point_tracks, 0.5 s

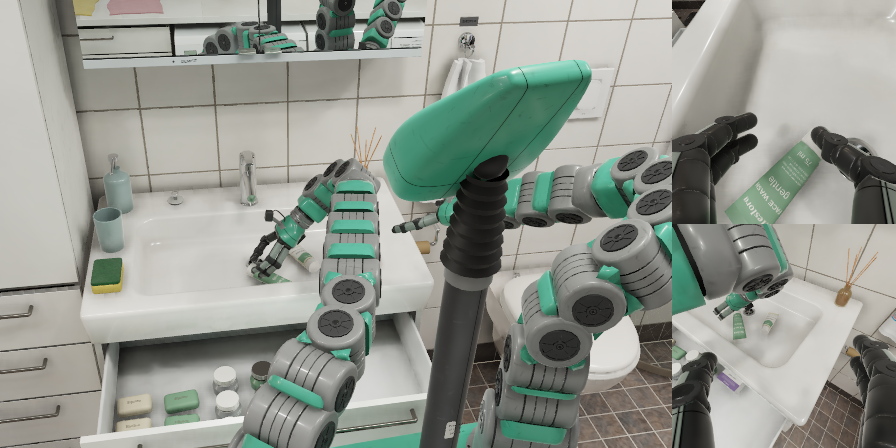R 186 -24 1548, -62 7 78, 68 -46 57, 126, tips 0 -75 146, 12 74 147, -12 74 147. L -195 98 1729, -69 71 16, -27 -45 85, 51, tips 0 35 146, 12 -33 147, -12 -33 147. Camera 1879, 3 -83 -55
0: (459.3, 207.8, 1.454)
1: (398.1, 227.7, 1.507)
2: (437.9, 197.9, 1.590)
3: (0.000, -0.075, 0.146)
4: (0.012, 0.074, 0.147)
5: (-0.012, 0.074, 0.147)
10: (289.4, 228.6, 1.710)
11: (254.2, 255.5, 1.759)
12: (259.1, 269.8, 1.699)
13: (0.000, 0.035, 0.146)
14: (0.012, -0.033, 0.147)
15: (-0.012, -0.033, 0.147)

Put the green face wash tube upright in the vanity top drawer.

0: (459.2, 207.8, 1.454)
1: (398.0, 227.7, 1.507)
2: (437.9, 197.9, 1.590)
10: (296.4, 236.0, 1.698)
11: (264.2, 255.8, 1.772)
12: (259.5, 270.5, 1.709)
13: (0.000, 0.034, 0.146)
14: (0.012, -0.034, 0.147)
15: (-0.012, -0.034, 0.147)
